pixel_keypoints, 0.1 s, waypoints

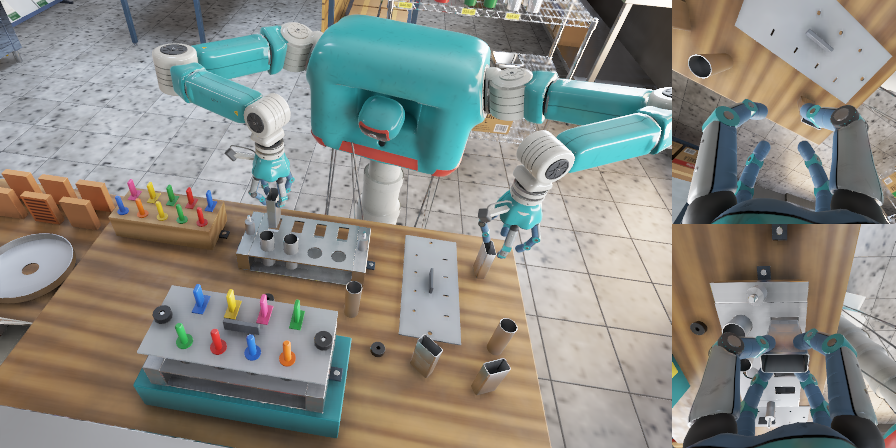R -145 -62 989, -5 71 71, 81 -38 44, 30, tips 0 -21 121, 22 0 121, 0 22 121, -22 0 122. L 342 37 877, -5 71 71, -93 -29 22, 50, tips 0 32 123, 32 0 123, 0 -31 123, -32 0 123. Camera 810, 5 -71 -70

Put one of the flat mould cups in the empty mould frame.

R434400507430468510444459503t500525485i464500475m500464473r537500473 L686460500646517501683534499i500500501m500500501r500500501
